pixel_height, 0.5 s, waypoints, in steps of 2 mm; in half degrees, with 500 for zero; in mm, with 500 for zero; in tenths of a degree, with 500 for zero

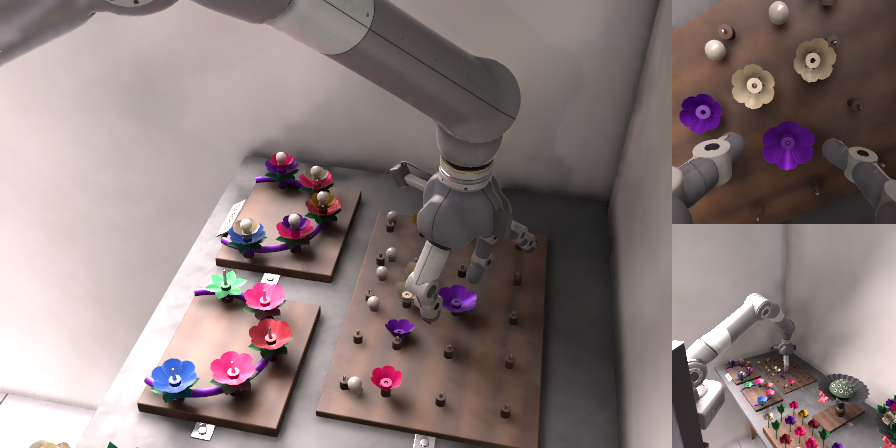R 150 708 787, 1 100 3, 69 -3 73, 69, tips 0 -47 176, 30 124 157, 0 45 178, -30 124 157. Base. Camera 1565, 0 61 79, 100 0 0

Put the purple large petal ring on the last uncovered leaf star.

R457290425500500499498t500502500i500500500m500498500r500499501
